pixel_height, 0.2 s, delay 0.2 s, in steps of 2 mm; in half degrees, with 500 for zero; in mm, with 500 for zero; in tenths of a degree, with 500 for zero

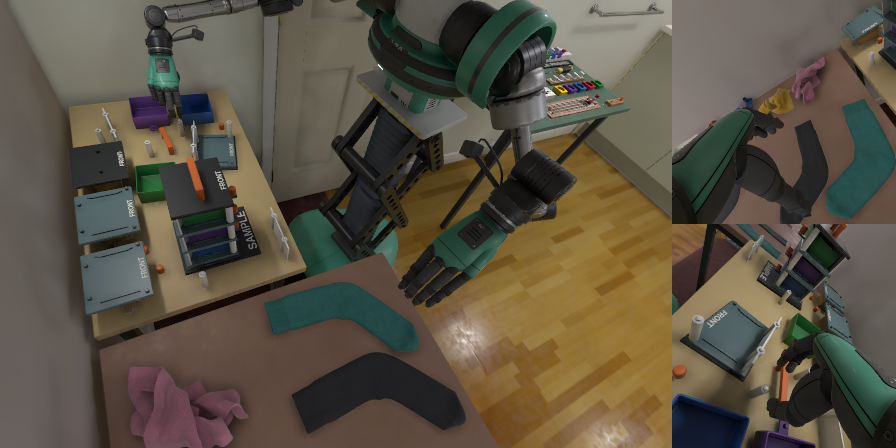R -344 695 862, 1 100 -4, 27 -4 -96, 44, tips 15 17 124, 23 76 126, 6 76 125, -10 40 66, -22 39 60. L 252 490 282, 0 100 0, 80 0 61, 96, tips 15 12 123, 21 -106 124, 4 -106 126, -13 -107 122, -28 -104 102. Base. Camera 1599, 15 80 58, 98 -18 0

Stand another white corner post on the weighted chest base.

R176112443501499501499t500500500i500500500m500500500r500500500l500500500 L429269554t500500500m500500500 B500500500
